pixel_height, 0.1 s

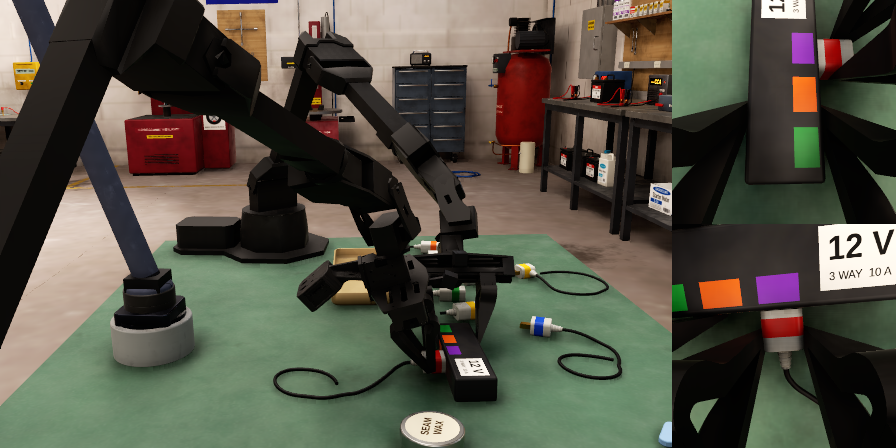R 96 326 669, 28 96 3, -3 4 -100, 24. L 142 324 716, -3 79 -61, -100 1 6, 45. Camera 344, 0 24 97, 100 2 0

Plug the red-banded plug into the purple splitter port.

R421358018499502500490 L454339020500501500490
